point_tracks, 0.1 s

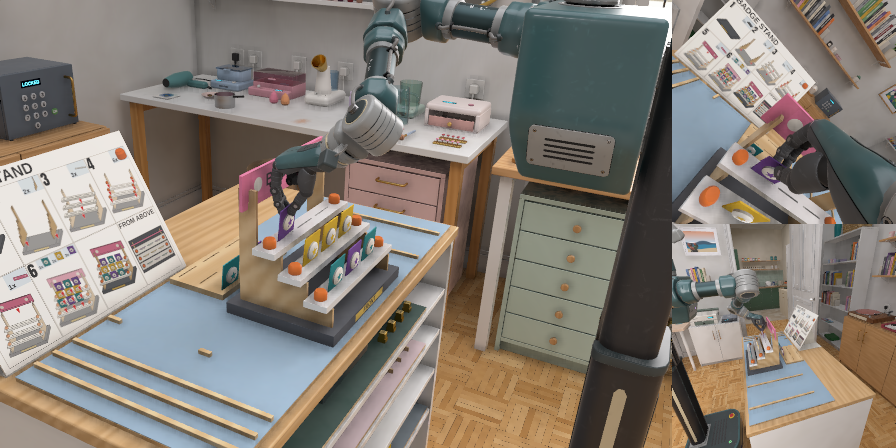R -80 -29 1091, -19 79 58, -87 -40 27, 0, tips 15 42 124, 24 54 125, 7 53 126, -10 43 56, -22 42 51. Base. Camera 624, 4 -91 -40
0: (299.1, 145.3, 1.022)
1: (292.9, 208.5, 1.089)
2: (282.9, 203.8, 1.094)
3: (0.015, 0.042, 0.124)
4: (0.024, 0.054, 0.125)
5: (0.007, 0.053, 0.126)
6: (-0.010, 0.043, 0.056)
7: (-0.022, 0.042, 0.051)
base: (0.000, 0.000, 0.000)

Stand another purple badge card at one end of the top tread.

0: (299.7, 146.3, 1.025)
1: (292.4, 210.5, 1.087)
2: (282.4, 205.8, 1.093)
3: (0.016, 0.054, 0.120)
4: (0.022, 0.047, 0.122)
5: (0.006, 0.045, 0.121)
7: (-0.021, 0.042, 0.051)
